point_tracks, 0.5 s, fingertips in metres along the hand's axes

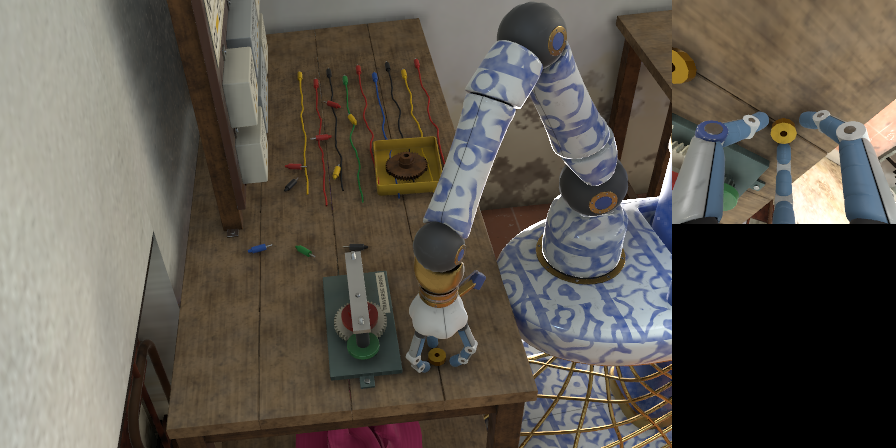R 169 217 1264, 8 74 67, 17 65 -74, 41, tips 0 -29 146, 25 14 147, -25 14 147. Base. Camera 1037, -8 -74 -67
0: (437.2, 305.8, 1.184)
1: (431.6, 339.6, 1.287)
2: (441.5, 368.2, 1.242)
3 thumb: (0.000, -0.029, 0.146)
4 index: (0.025, 0.014, 0.147)
5 middle: (-0.025, 0.014, 0.147)
base: (0.000, 0.000, 0.000)

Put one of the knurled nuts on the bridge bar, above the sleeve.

0: (437.2, 305.7, 1.183)
1: (432.9, 343.1, 1.281)
2: (440.2, 364.3, 1.247)
3 thumb: (0.000, -0.020, 0.147)
4 index: (0.017, 0.010, 0.147)
5 middle: (-0.018, 0.011, 0.147)
